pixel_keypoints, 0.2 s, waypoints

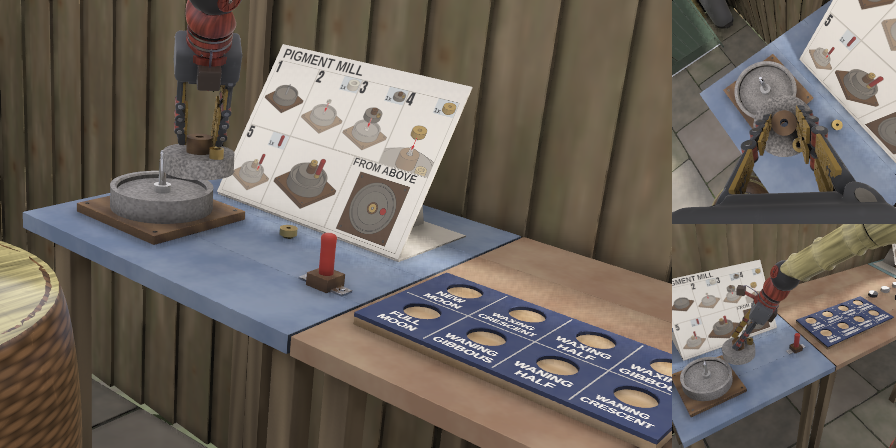R -210 -142 1478, -18 64 75, 97 0 23, 39. Base. Camera 545, 8 -94 -33

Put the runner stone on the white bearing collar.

R354237519332324519364325518 B500500500
